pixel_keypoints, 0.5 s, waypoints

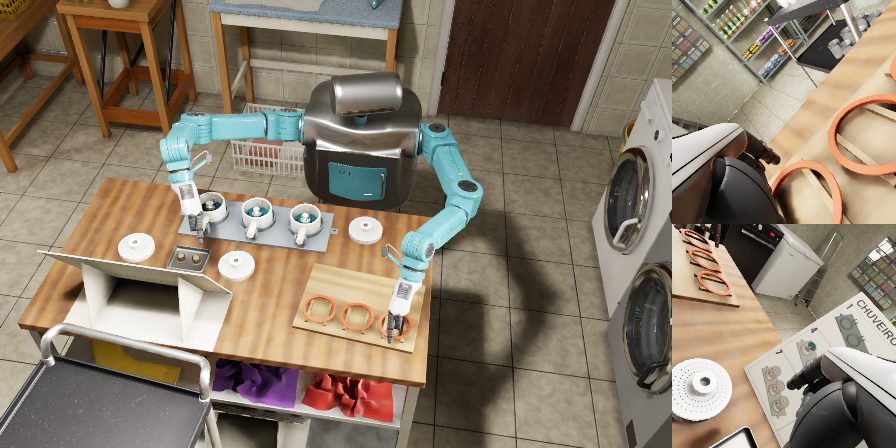R -386 6 1748, -2 70 72, 30 69 -66, 71, tips 15 -12 123, 15 104 124, 6 44 74. L 158 261 1674, -3 70 72, 31 -68 67, 72, tips 15 12 123, 15 -106 124, 6 -43 74. Base. Camera 1418, 2 -70 -72

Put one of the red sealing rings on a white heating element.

R355455500359487498364517502t500501500i500502500m500500499 L562607505561631503554667506t500490502i500505502m500500500 B500499500
